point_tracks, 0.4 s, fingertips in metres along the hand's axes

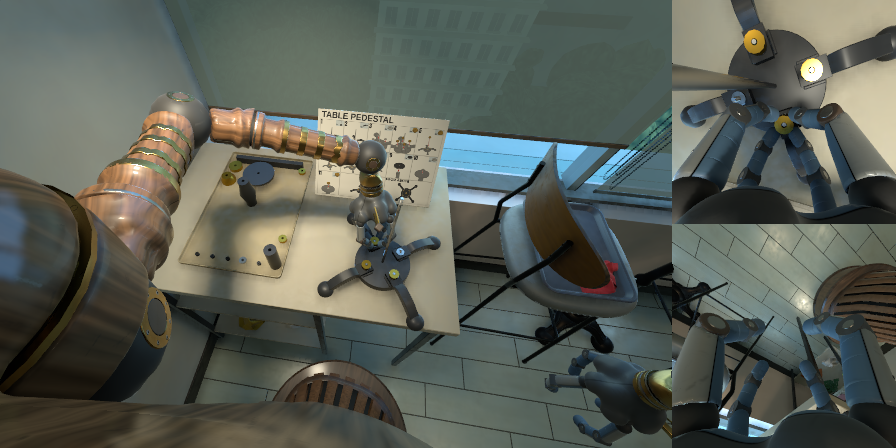R 558 394 658, 0 55 84, -95 -26 17, 80, tips 0 -50 179, 50 0 179, 0 50 179, -50 0 179. L 120 47 889, 13 75 65, -66 55 -51, 26, tips 0 23 180, 23 0 179, 0 -23 179, -23 0 180. Base. Camera 1701, 0 -55 -84
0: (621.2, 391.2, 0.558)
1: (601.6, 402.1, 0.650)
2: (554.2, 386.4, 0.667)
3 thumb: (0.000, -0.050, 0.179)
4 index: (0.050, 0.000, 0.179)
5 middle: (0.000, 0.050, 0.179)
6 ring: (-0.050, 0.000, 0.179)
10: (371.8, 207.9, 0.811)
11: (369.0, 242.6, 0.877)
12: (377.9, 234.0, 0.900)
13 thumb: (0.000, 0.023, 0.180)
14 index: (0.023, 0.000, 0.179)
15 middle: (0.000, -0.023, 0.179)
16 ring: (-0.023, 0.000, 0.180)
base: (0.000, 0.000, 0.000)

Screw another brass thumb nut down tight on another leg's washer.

10: (372.0, 208.1, 0.813)
11: (369.3, 239.4, 0.889)
12: (377.7, 237.3, 0.892)
13 thumb: (0.000, 0.013, 0.176)
14 index: (0.012, 0.000, 0.174)
15 middle: (0.000, -0.013, 0.174)
16 ring: (-0.011, -0.001, 0.174)
